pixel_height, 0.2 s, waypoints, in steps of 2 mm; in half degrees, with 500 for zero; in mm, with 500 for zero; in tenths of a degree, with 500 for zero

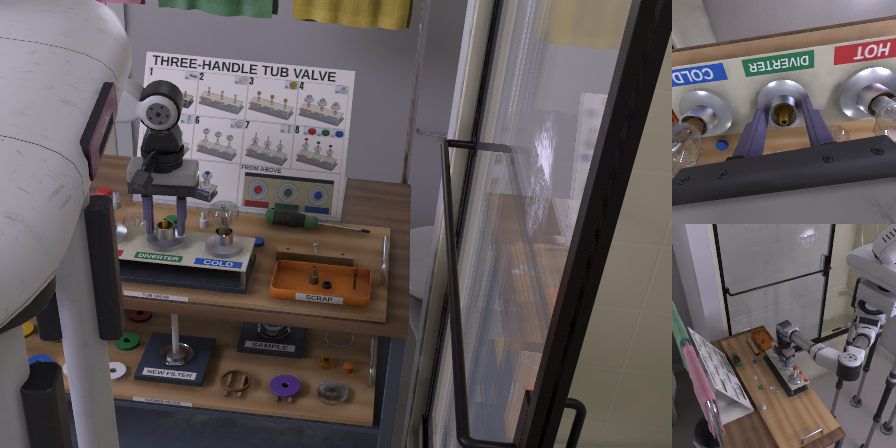R -241 762 1215, -1 100 -1, -100 -1 -2, 42. Base. Camera 1700, 3 52 85, 100 -7 0

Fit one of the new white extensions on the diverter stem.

R164213482500500500500 B500500500
